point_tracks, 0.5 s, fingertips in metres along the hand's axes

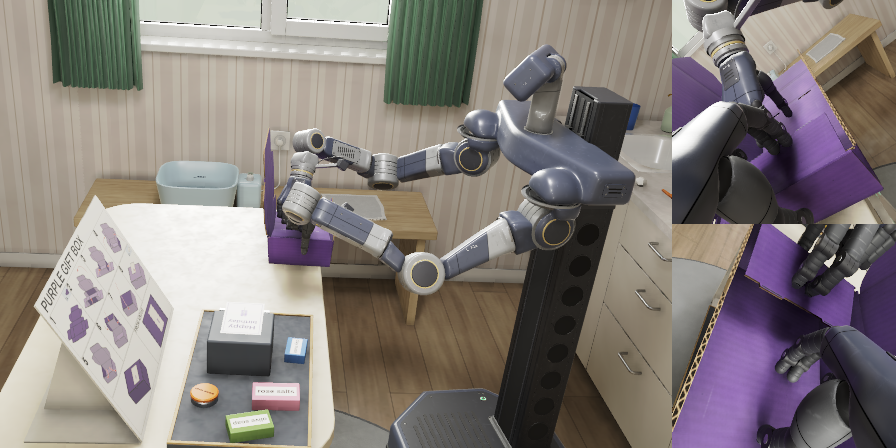R -99 18 2030, -8 90 42, -23 39 -89, 52, tips 15 14 124, 24 81 126, 6 80 125, -10 40 66, -22 39 60. L -76 34 1885, -8 75 66, 1 66 -75, 62, tips 15 -7 124, 24 -83 125, 7 -84 125, -10 -40 66, -21 -39 59. Base. Camera 1747, 7 -90 -43
0: (299.9, 187.5, 1.979)
1: (300.9, 224.3, 2.062)
2: (293.4, 235.3, 1.998)
3 thumb: (0.015, 0.014, 0.124)
4 index: (0.024, 0.081, 0.126)
5 middle: (0.006, 0.080, 0.125)
6 ring: (-0.010, 0.040, 0.066)
7 little: (-0.022, 0.039, 0.060)
10: (306.5, 199.1, 1.806)
11: (303.5, 248.5, 1.854)
12: (304.3, 225.8, 1.916)
13 thumb: (0.015, -0.007, 0.124)
14 index: (0.024, -0.083, 0.125)
15 middle: (0.007, -0.084, 0.125)
16 ring: (-0.010, -0.040, 0.066)
17 little: (-0.021, -0.039, 0.059)
base: (0.000, 0.000, 0.000)

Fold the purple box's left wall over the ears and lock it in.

0: (299.3, 193.1, 1.987)
1: (299.8, 230.9, 2.062)
2: (294.1, 239.6, 2.013)
3 thumb: (0.014, 0.018, 0.125)
4 index: (0.025, 0.080, 0.125)
5 middle: (0.006, 0.081, 0.126)
6 ring: (-0.010, 0.040, 0.065)
7 little: (-0.021, 0.039, 0.060)
10: (305.7, 199.8, 1.810)
11: (303.1, 245.2, 1.869)
12: (304.0, 229.8, 1.910)
13 thumb: (0.015, -0.018, 0.124)
14 index: (0.023, -0.077, 0.125)
15 middle: (0.006, -0.078, 0.125)
16 ring: (-0.010, -0.040, 0.064)
17 little: (-0.021, -0.039, 0.058)
